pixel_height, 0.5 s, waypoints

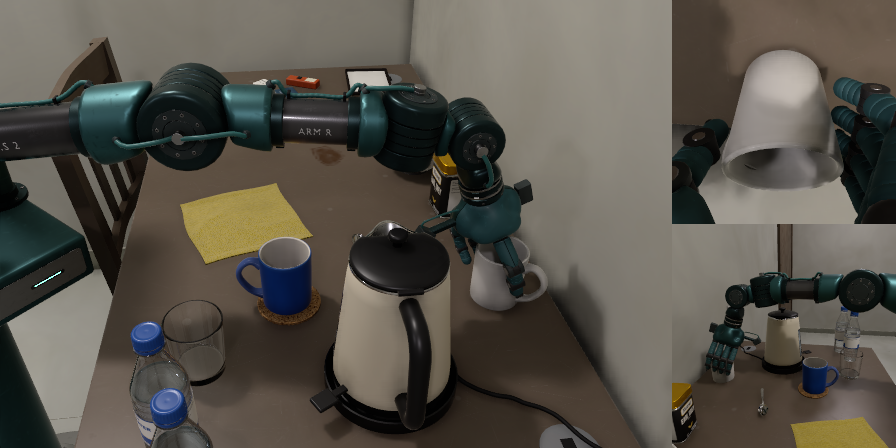R 251 599 728, 31 95 8, -26 0 96, 81, tips 0 -55 145, 35 44 146, 12 44 147, -12 44 146, -35 44 146. Camera 666, 0 58 81, 100 0 0

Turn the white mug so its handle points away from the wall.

R498264066500500500477t500513500i500492500m500491500r500494500l500491500
